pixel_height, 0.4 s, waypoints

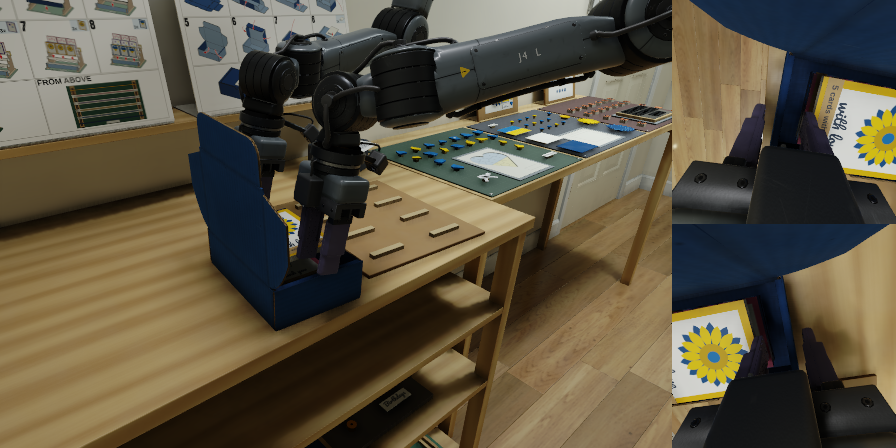R -134 332 736, -16 98 -11, -58 -1 81, 40. L -16 333 573, -16 98 -13, -59 1 81, 41. Base. Camera 423, 1 44 90, 100 -3 0

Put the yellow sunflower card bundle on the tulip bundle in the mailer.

R250216072499500500501 L316266073501500501501
